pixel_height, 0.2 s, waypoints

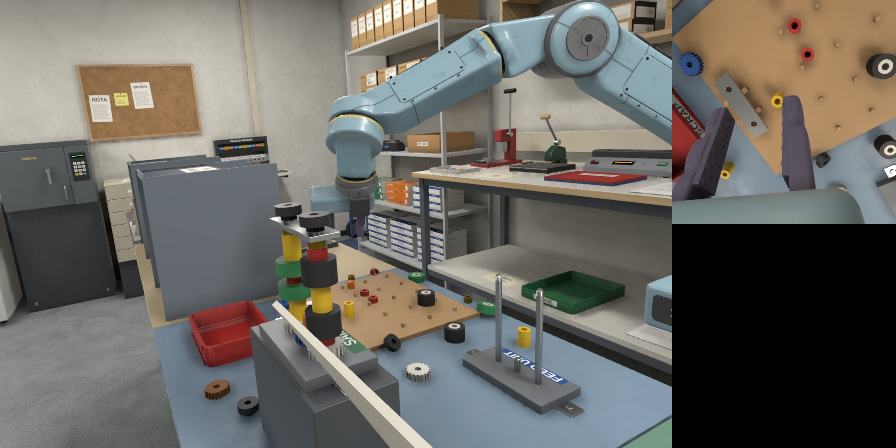R 23 182 768, -3 90 43, 100 0 8, 39. Camera 344, -2 22 98, 100 8 0

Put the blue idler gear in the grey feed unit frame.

R332249124510474503500
